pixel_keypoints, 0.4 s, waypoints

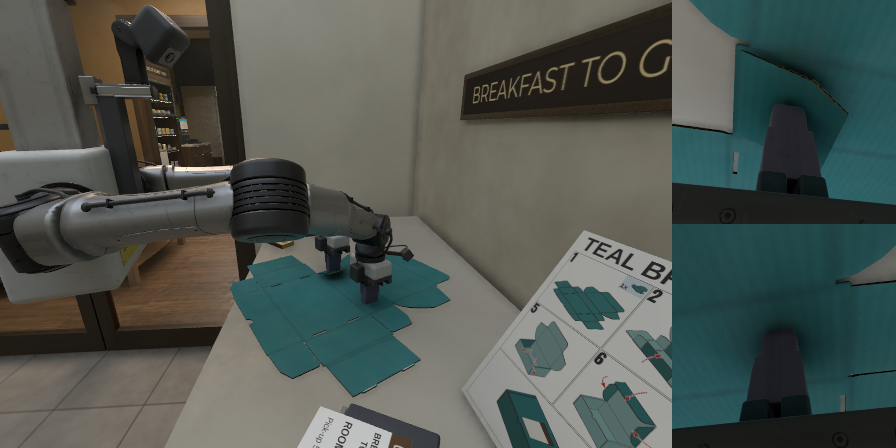R 81 176 742, 2 95 30, 53 25 -81, 0. L -8 117 869, 1 95 31, 53 25 -81, 0. Base. Camera 408, -2 -95 -30

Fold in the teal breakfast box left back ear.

R533544503530610503535616503 L497509494500571494496567494
